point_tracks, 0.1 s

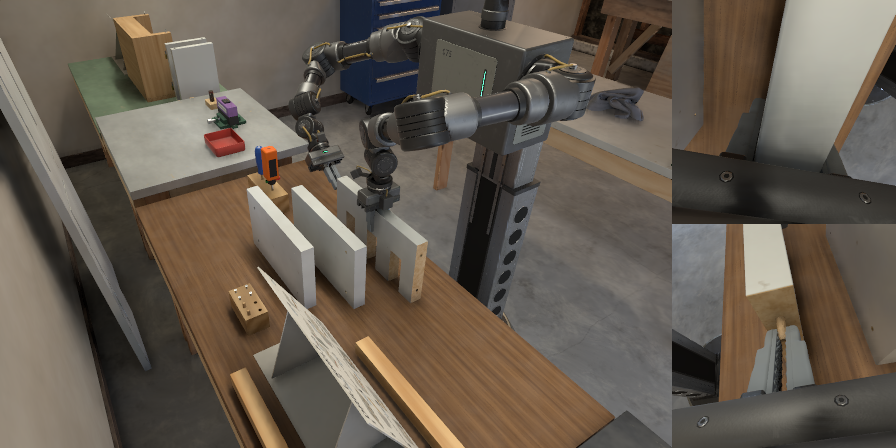R 5 -122 1489, 43 88 -23, -86 31 -42, 6. L 116 1 1352, 1 81 59, 86 -31 41, 35. Base. Camera 937, -1 -81 -59
0: (320.3, 151.0, 1.516)
1: (340.1, 182.4, 1.494)
2: (332.9, 184.8, 1.483)
10: (378.1, 187.1, 1.281)
11: (384.2, 220.5, 1.363)
12: (368.2, 226.5, 1.340)
base: (0.000, 0.000, 0.000)

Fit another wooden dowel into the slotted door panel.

0: (321.6, 152.1, 1.510)
1: (340.9, 183.7, 1.486)
2: (335.4, 185.5, 1.478)
10: (376.8, 186.3, 1.285)
11: (377.9, 221.4, 1.360)
12: (371.9, 223.7, 1.351)
